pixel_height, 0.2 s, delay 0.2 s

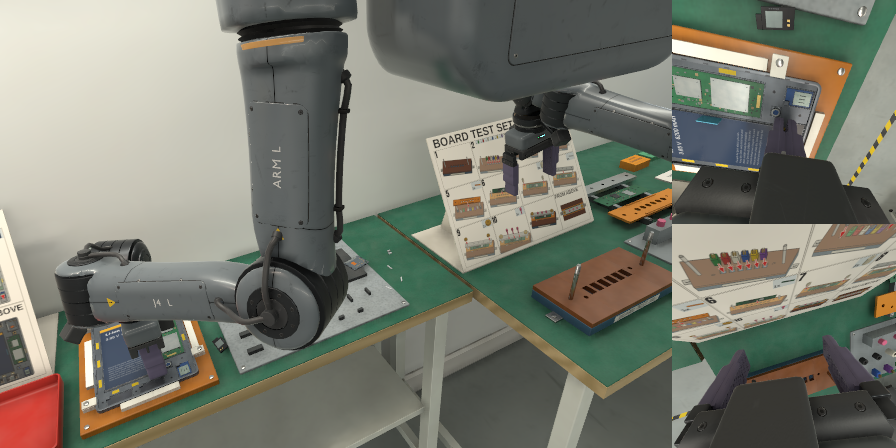R 393 413 881, 18 98 10, 89 -20 42, 94. L -332 560 533, 0 100 0, 47 0 -88, 4. Base. Camera 587, -3 49 87, 100 6 0

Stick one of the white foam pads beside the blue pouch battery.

R530177175 L156367024500501500509 B500500500
